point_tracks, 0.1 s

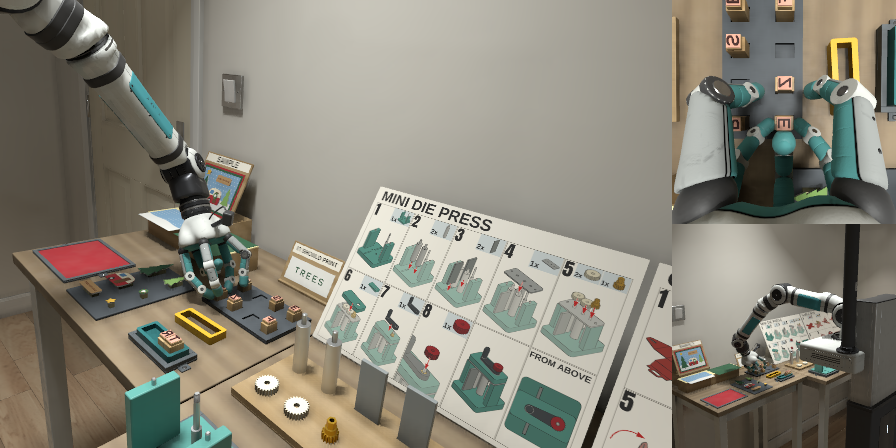R -230 127 832, 31 95 -6, -94 31 10, 43, tips 0 -49 146, 47 -15 147, 12 15 149, 12 -17 93, -18 -6 148. Base. Camera 425, 11 -95 -30
0: (201.1, 229.3, 0.839)
1: (233.4, 282.1, 0.829)
2: (204.2, 291.7, 0.835)
3: (0.000, -0.049, 0.146)
4: (0.047, -0.015, 0.147)
5: (0.012, 0.015, 0.149)
6: (0.012, -0.017, 0.093)
7: (-0.018, -0.006, 0.148)
base: (0.000, 0.000, 0.000)

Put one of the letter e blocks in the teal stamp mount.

0: (201.1, 229.4, 0.839)
1: (229.8, 283.3, 0.829)
2: (207.8, 290.5, 0.834)
5: (0.004, 0.006, 0.144)
7: (-0.007, -0.002, 0.144)
